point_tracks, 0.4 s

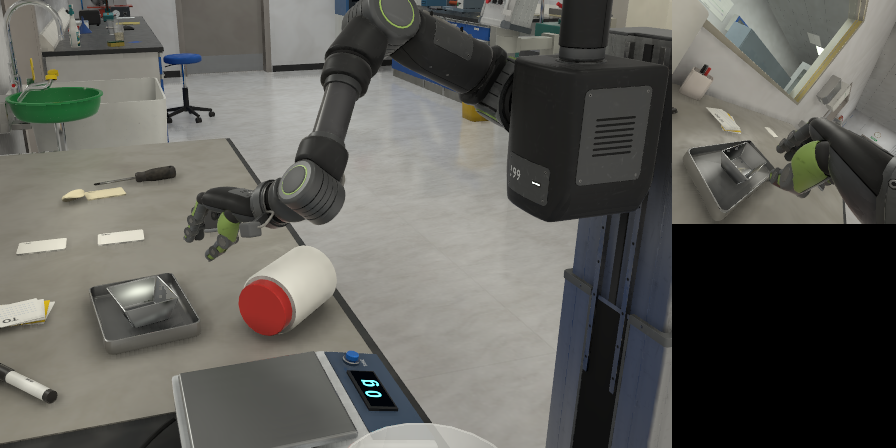R -192 27 1027, -44 74 51, -65 -66 38, 24, tips 16 30 113, 26 70 114, 7 71 114, -12 47 63, -26 44 58. Camera 533, -1 -94 -35
0: (233.1, 177.9, 0.965)
1: (211.6, 251.5, 1.018)
2: (194.1, 231.3, 1.035)
3: (0.016, 0.030, 0.113)
4: (0.026, 0.070, 0.114)
5: (0.007, 0.071, 0.114)
6: (-0.012, 0.047, 0.063)
7: (-0.026, 0.044, 0.058)

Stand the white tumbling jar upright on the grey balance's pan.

0: (308.4, 179.1, 0.960)
1: (284.8, 250.0, 1.022)
2: (263.2, 230.6, 1.032)
6: (-0.012, 0.046, 0.063)
7: (-0.026, 0.044, 0.057)
